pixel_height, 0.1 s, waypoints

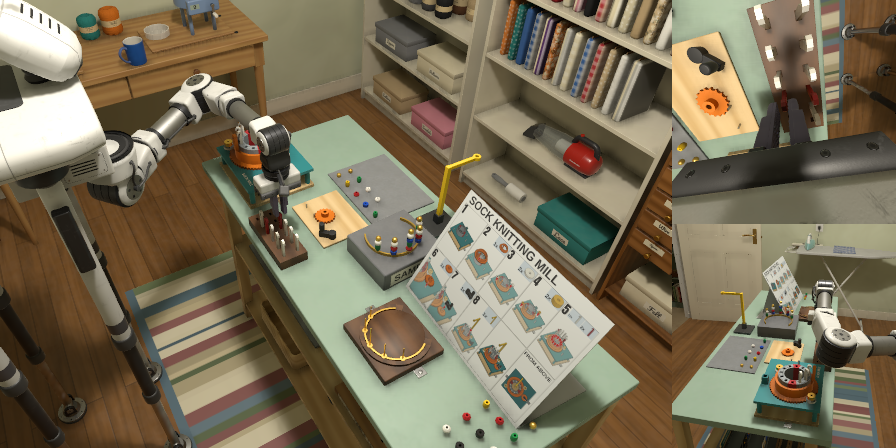R -151 984 1078, -1 100 0, -86 -1 -51, 12. Base. Camera 1083, 0 69 72, 100 0 0

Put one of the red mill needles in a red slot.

R279214082500498500500
